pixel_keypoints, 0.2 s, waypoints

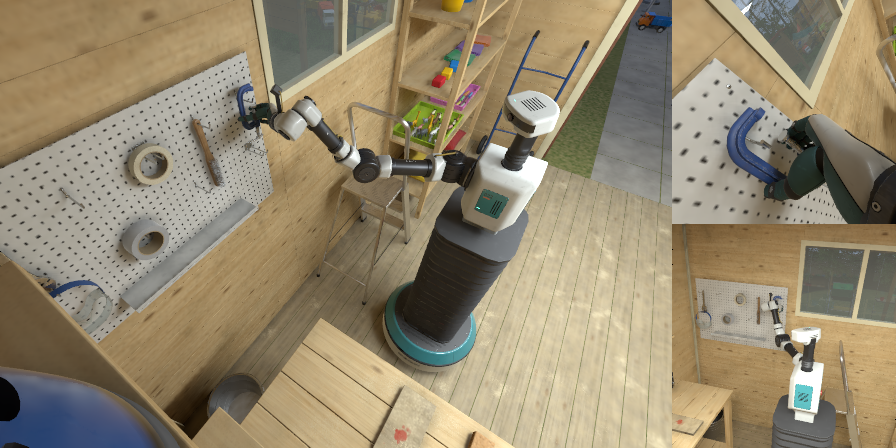R -296 -373 1083, -95 -3 30, 25 -62 74, 62, tips 14 1 125, 21 79 125, 4 78 125, -12 85 121, -28 89 109. Camera 1239, 0 -64 -77

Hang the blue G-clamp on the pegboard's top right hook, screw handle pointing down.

R444336513408346519416335508t501541495i501483498m500493498r499494500l501493502
